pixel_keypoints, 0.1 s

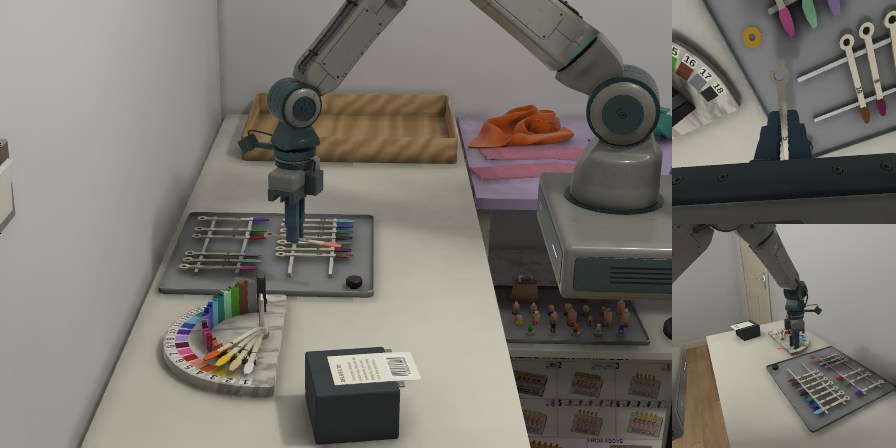R -68 16 1855, -1 93 37, 36 -35 87, 7. Base. Camera 806, 0 -93 -37

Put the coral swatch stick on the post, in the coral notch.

R447408468443516471452511466
